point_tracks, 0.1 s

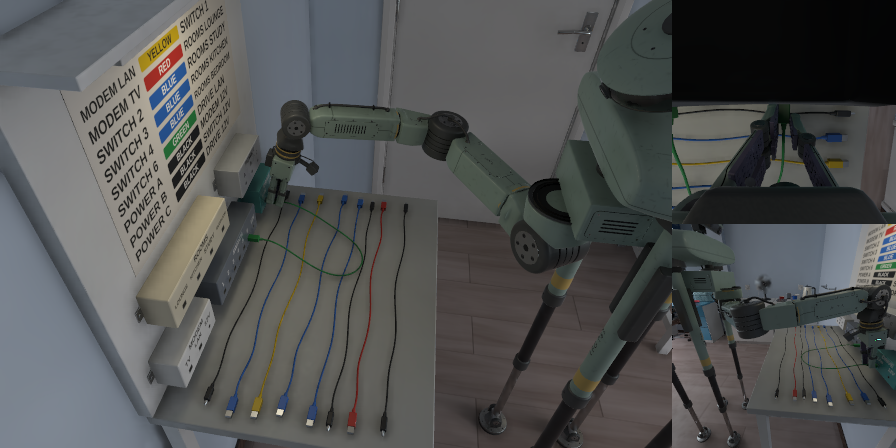R -158 -73 1296, -26 69 68, 17 -66 74, 14. Base. Camera 894, 0 -75 -67
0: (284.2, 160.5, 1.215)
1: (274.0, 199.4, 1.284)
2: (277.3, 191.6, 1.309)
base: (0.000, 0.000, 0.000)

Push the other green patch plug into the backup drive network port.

0: (281.4, 160.4, 1.216)
1: (271.7, 197.6, 1.289)
2: (273.7, 192.9, 1.304)
